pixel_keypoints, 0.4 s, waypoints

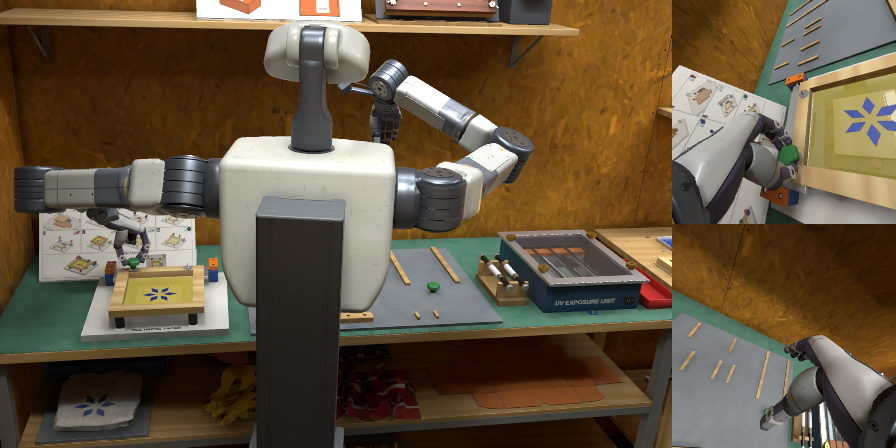R 104 -188 1798, -4 93 36, 5 -36 93, 96, tips 15 -12 123, 21 106 124, 4 106 125, -13 107 122, -28 104 102. L -532 91 1855, -4 93 36, -73 22 -65, 28, tips 16 -24 124, 24 -68 126, 6 -67 125, -10 -43 56, -22 -42 51. Base. Camera 869, 4 -93 -36

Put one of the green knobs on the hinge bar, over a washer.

R542318500 L294486499291550509303552490t500480495i497515496m500510496r500500500l500500500 B500500500
